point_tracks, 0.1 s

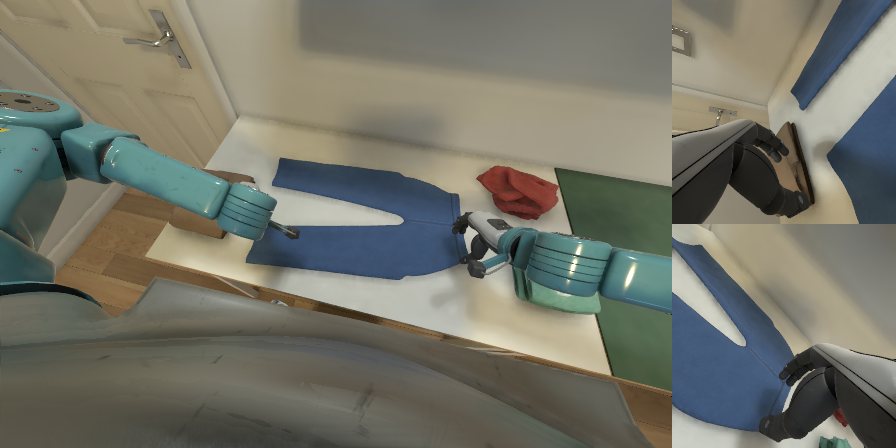R 286 46 508, 0 47 89, 7 -88 46, 57, tips 15 11 125, 21 83 126, 4 83 125. L -219 -17 531, -46 46 76, 13 88 -46, 57, tips 15 -11 125, 21 -83 125, 4 -83 125. Base. Head 12 62. Camera 571, 0 -47 -88
0: (494.0, 217.5, 0.402)
1: (464.2, 259.5, 0.491)
2: (457.8, 228.1, 0.526)
3: (0.015, 0.011, 0.125)
4: (0.021, 0.083, 0.126)
5: (0.004, 0.083, 0.125)
10: (251.8, 185.8, 0.441)
11: (241.8, 230.1, 0.514)
12: (243.7, 202.1, 0.549)
13: (0.015, -0.011, 0.125)
14: (0.021, -0.083, 0.125)
15: (0.004, -0.083, 0.125)
base: (0.000, 0.000, 0.000)
head: (0.210, 1.082)

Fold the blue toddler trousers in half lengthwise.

0: (493.6, 219.7, 0.404)
1: (464.0, 261.2, 0.492)
2: (457.6, 229.7, 0.528)
10: (252.0, 187.0, 0.443)
11: (241.6, 231.1, 0.515)
12: (243.5, 203.2, 0.551)
14: (0.021, -0.083, 0.126)
